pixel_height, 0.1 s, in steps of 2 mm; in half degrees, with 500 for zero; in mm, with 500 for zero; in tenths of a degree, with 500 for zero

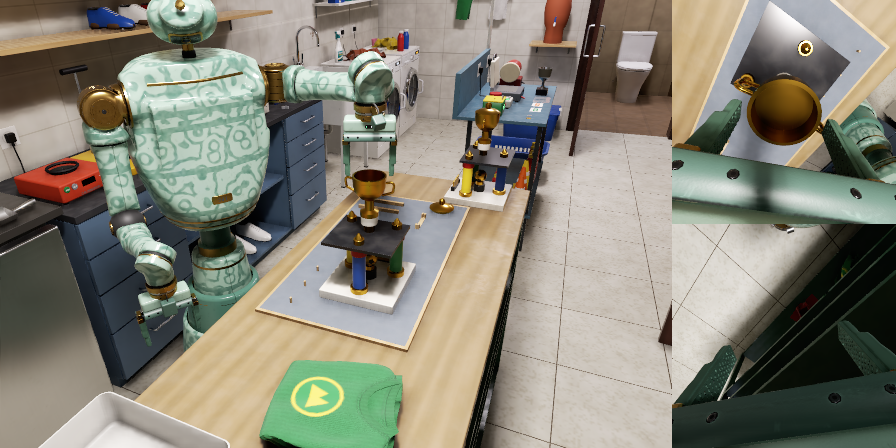R -428 774 929, 0 100 0, 86 0 51, 110. L 63 399 1021, -1 100 0, -100 -1 9, 88. Base. Camera 1581, -1 46 89, 100 3 0

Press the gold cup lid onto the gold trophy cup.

R172330403 L373159599500487500464 B500500500
